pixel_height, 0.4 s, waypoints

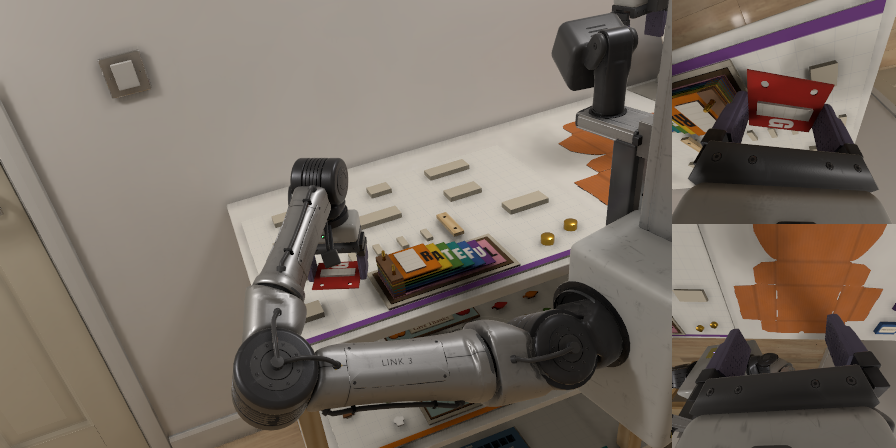R 544 411 1197, 0 100 0, 87 0 49, 94. L -96 598 806, 0 100 0, -99 0 14, 79. Base. Camera 684, -9 53 84, 99 16 0

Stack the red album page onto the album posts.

R636036273 L364254095500565500492 B500500500
